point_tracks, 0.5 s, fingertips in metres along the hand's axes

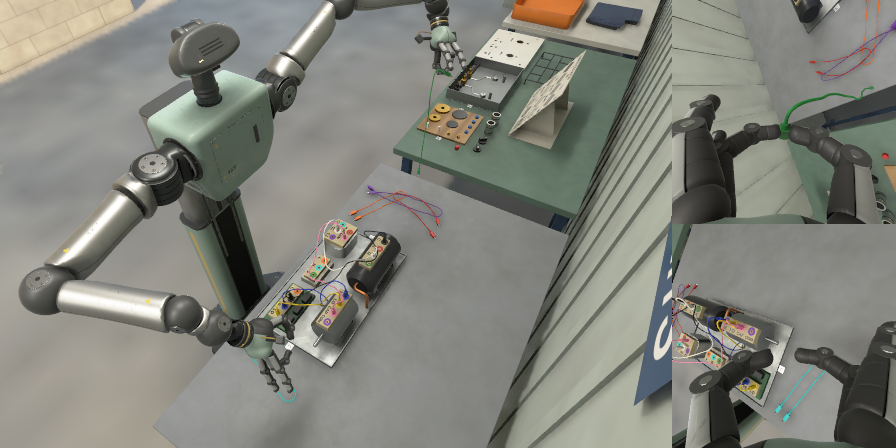R -110 302 1068, 64 35 69, -10 92 -38, 22, tips 0 -21 129, 23 101 131, 0 19 130, -23 103 129. L 366 -504 1436, 14 99 7, -24 -4 97, 7, tips 0 14 129, 23 -78 145, 0 -10 131, -23 -78 145. Base. Camera 1247, -4 -66 -75
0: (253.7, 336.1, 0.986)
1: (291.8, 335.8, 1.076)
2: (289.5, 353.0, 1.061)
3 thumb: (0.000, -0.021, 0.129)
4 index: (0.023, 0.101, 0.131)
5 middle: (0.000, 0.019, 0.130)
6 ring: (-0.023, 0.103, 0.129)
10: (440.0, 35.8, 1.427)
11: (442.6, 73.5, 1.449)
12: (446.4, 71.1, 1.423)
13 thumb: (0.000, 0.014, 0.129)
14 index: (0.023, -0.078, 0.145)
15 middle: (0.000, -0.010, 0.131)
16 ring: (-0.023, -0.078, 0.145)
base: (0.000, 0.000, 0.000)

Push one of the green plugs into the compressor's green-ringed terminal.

0: (253.7, 336.1, 0.986)
1: (291.8, 335.8, 1.076)
2: (289.5, 352.9, 1.061)
3 thumb: (0.000, -0.020, 0.129)
4 index: (0.023, 0.104, 0.128)
6 ring: (-0.023, 0.103, 0.128)
10: (441.0, 37.2, 1.419)
11: (444.3, 74.8, 1.436)
12: (447.2, 72.9, 1.417)
13 thumb: (0.000, 0.007, 0.125)
15 middle: (0.000, 0.000, 0.124)
